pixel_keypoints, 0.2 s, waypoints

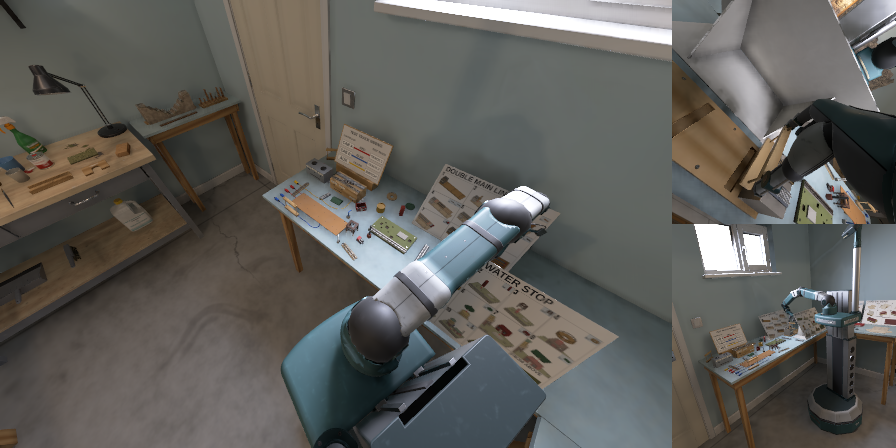R 524 121 829, -15 53 84, -66 58 -48, 63, tips 15 -8 124, 16 97 126, 6 45 63. Base. Camera 858, 0 -62 -78

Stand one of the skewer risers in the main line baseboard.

R667525501645539497638557505t502519503i500483502m500500500 B500500500
